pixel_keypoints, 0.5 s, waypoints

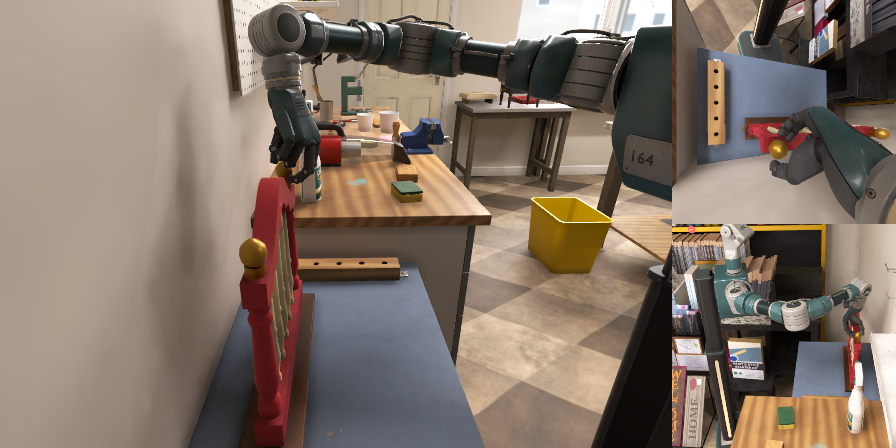R -92 -105 726, -41 71 57, 71 64 -29, 39, tips 15 19 124, 23 74 126, 6 73 125, -10 41 66, -21 39 59. Base. Camera 1295, -1 -91 -41

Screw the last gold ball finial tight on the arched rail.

R474321581434404470464422540t500500500m500501500r500500499l500500499 B500500500
